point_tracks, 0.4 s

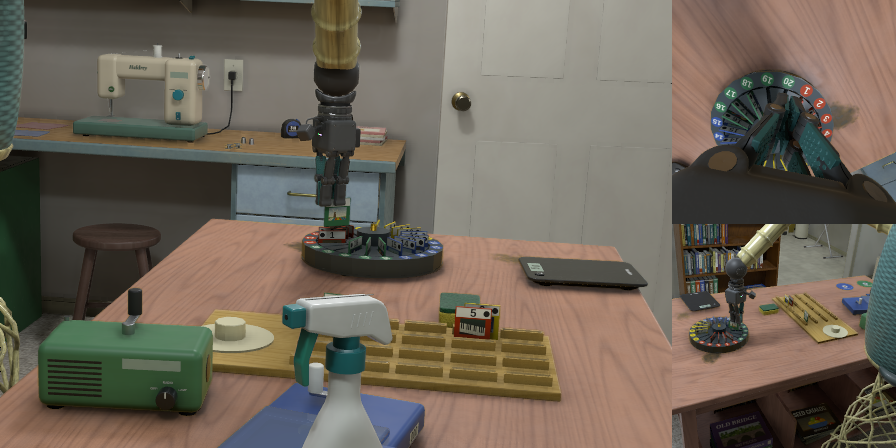R -10 -52 2006, -5 98 21, -45 -21 87, 2. Base. Camera 1271, 4 -98 -21
0: (332.9, 132.0, 1.981)
1: (332.5, 196.6, 1.996)
2: (327.2, 194.4, 2.015)
base: (0.000, 0.000, 0.000)

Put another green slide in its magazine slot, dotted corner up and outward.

0: (332.2, 139.3, 1.984)
1: (332.0, 203.5, 2.001)
2: (327.2, 201.5, 2.018)
